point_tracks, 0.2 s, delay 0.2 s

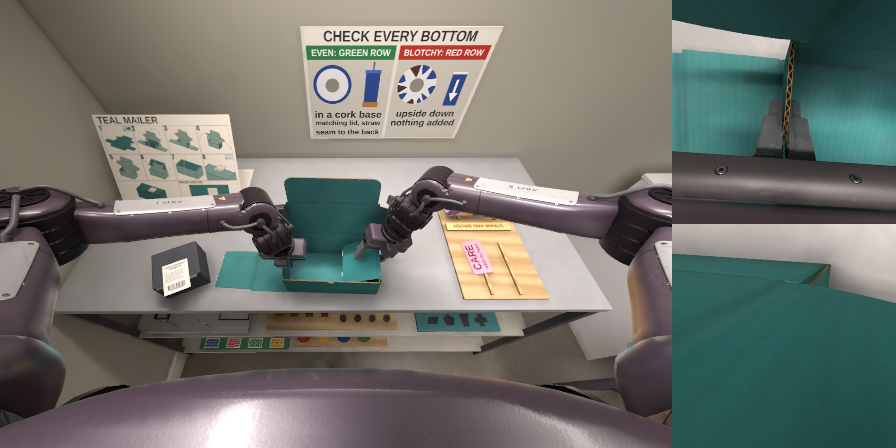R 95 89 705, -34 56 76, 94 14 31, 68. L -131 94 728, 0 33 94, 100 2 -1, 2. Base. Head 0 54. Camera 706, 0 -58 -82
0: (391.2, 232.3, 0.614)
1: (354.8, 253.5, 0.691)
2: (383.3, 256.7, 0.719)
10: (280.5, 245.9, 0.614)
11: (293.1, 256.1, 0.727)
12: (285.3, 255.9, 0.728)
base: (0.000, 0.000, 0.000)
head: (-0.001, 0.951)

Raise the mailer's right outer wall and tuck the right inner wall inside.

0: (378.3, 237.1, 0.629)
1: (357.2, 259.6, 0.724)
2: (382.8, 259.4, 0.729)
10: (280.8, 246.2, 0.616)
11: (293.7, 256.7, 0.729)
12: (285.5, 256.4, 0.730)
